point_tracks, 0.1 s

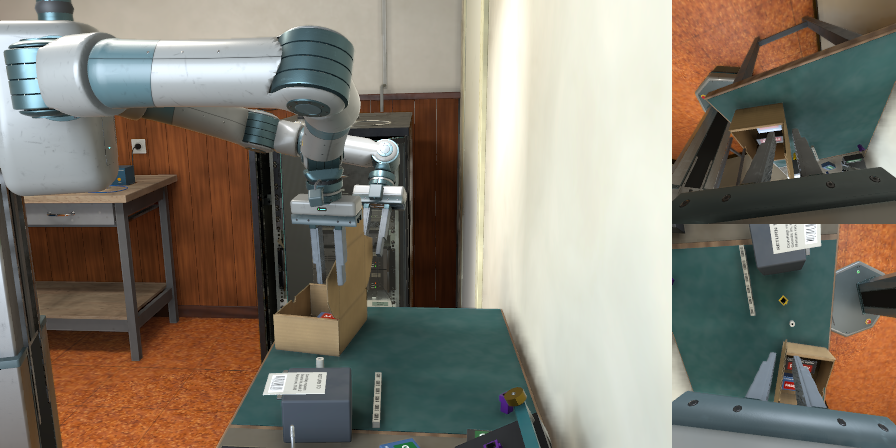R -9 105 1256, 7 93 35, -95 -5 31, 30. L 85 65 1535, -17 92 -34, 95 5 -32, 30. Base. Camera 1418, -3 -97 -22
0: (326.2, 219.5, 1.214)
1: (342.7, 276.9, 1.248)
2: (318.7, 275.0, 1.264)
10: (377.1, 204.4, 1.576)
11: (380.1, 250.3, 1.527)
12: (360.1, 248.9, 1.543)
base: (0.000, 0.000, 0.000)

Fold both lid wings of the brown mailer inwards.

0: (325.9, 221.8, 1.216)
1: (342.8, 278.9, 1.250)
2: (318.8, 277.2, 1.265)
10: (376.3, 207.7, 1.572)
11: (379.4, 253.8, 1.523)
12: (359.4, 252.4, 1.539)
